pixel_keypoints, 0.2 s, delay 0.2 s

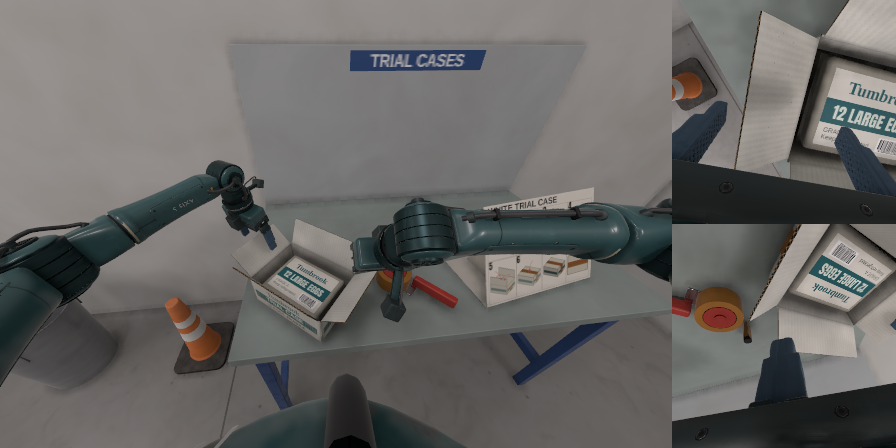R 69 82 454, -15 34 93, -99 2 -17, 0. L -224 40 645, 10 70 70, 84 32 -44, 104. Base. Camera 609, 0 -79 -62

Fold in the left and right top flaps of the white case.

R574546503543558503532563488 L405472501
